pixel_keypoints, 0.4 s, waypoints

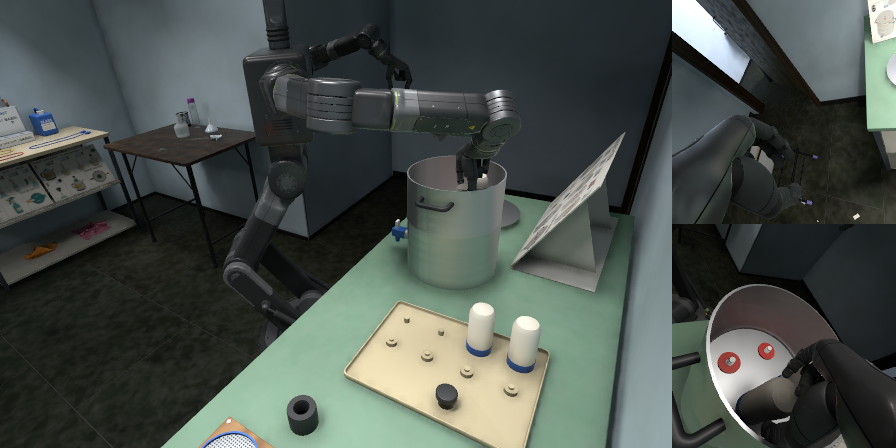R 299 -78 919, 9 87 48, -1 -48 88, 37, tips 15 11 125, 15 83 126, 7 43 74, -10 40 66, -22 39 60. L 241 -517 1535, 8 88 48, -100 8 2, 26, tips 15 -26 124, 24 -67 125, 6 -67 125, -10 -41 66, -21 -39 60. Base. Camera 641, -8 -87 -48

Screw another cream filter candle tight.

R632373501641451511616445491t500500500i500500500m500500500r500500500l501500500 L561249500557300500566298500t500500500i500499500m500500500r500500500l500500500 B500500500
